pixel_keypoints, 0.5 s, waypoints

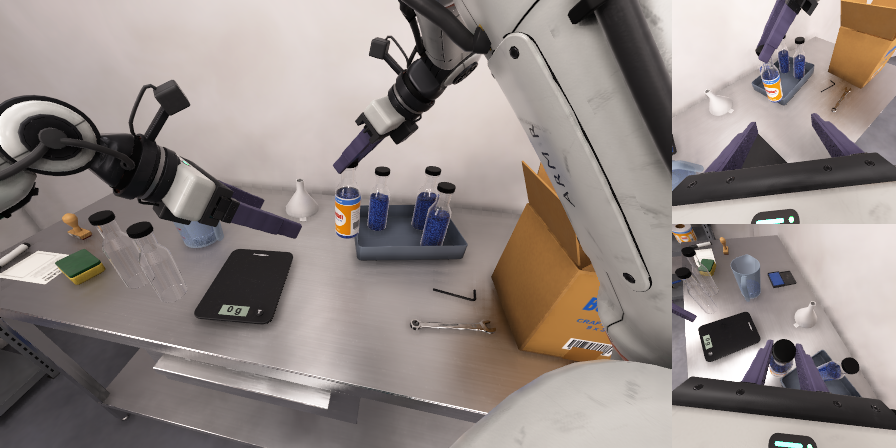R 24 -130 553, -50 38 78, 63 -46 63, 40. L -105 -14 432, 56 24 80, 69 41 -60, 100. Camera 489, 0 -82 -58

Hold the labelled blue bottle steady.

R528350482484417471498404469 L453464778509489795461467711
